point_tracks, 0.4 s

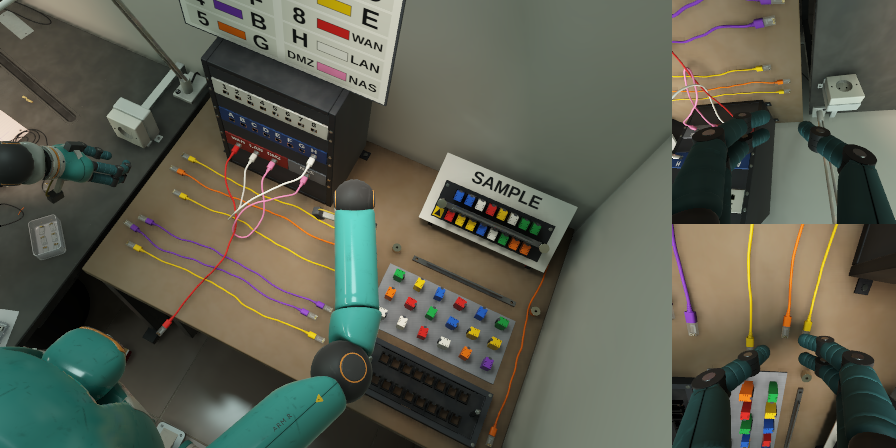R 35 40 1192, 1 35 94, 27 -90 34, 31, tips 0 -24 145, 12 24 147, -12 24 147. L -452 -126 1125, 35 -11 93, -79 -57 23, 31, tips 0 24 145, 12 -23 146, -12 -23 146. Base. Camera 1171, 3 -43 -90
0: (352.2, 221.9, 1.079)
1: (348.2, 252.7, 1.183)
2: (354.3, 231.1, 1.200)
3: (0.000, -0.024, 0.145)
4: (0.012, 0.024, 0.147)
5: (-0.012, 0.024, 0.147)
10: (64.7, 161.8, 1.014)
11: (103.7, 154.3, 1.131)
12: (121.1, 168.0, 1.119)
13: (0.000, 0.024, 0.145)
14: (0.012, -0.023, 0.146)
15: (-0.012, -0.023, 0.146)
base: (0.000, 0.000, 0.000)

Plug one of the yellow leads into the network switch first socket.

0: (354.2, 220.9, 1.100)
1: (345.4, 254.3, 1.198)
2: (356.5, 235.9, 1.218)
4: (0.012, 0.023, 0.147)
10: (64.7, 161.7, 1.014)
11: (103.8, 154.4, 1.131)
12: (121.0, 167.9, 1.119)
13: (0.000, 0.025, 0.145)
